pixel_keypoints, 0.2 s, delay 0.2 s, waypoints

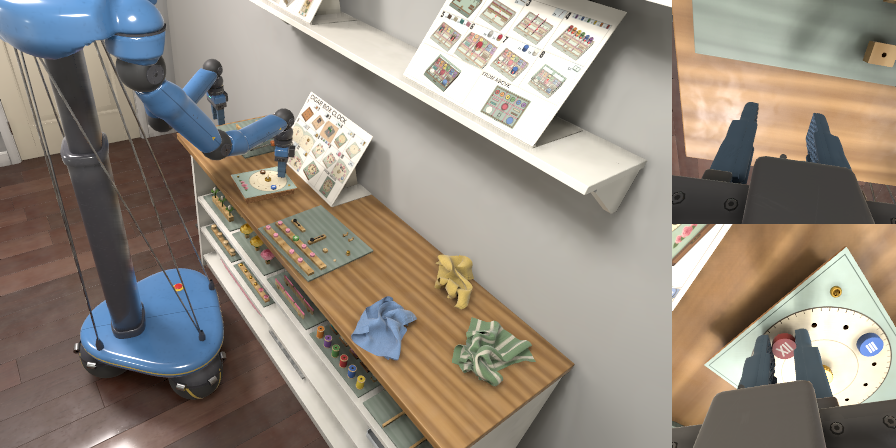R -209 -200 1858, -10 78 61, -4 61 -79, 21. L -500 -447 2052, -5 75 66, 55 58 -61, 44. Base. Camera 1862, 10 -78 -61

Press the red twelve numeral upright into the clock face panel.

R446382501445421497445426506 L380303499 B500500500
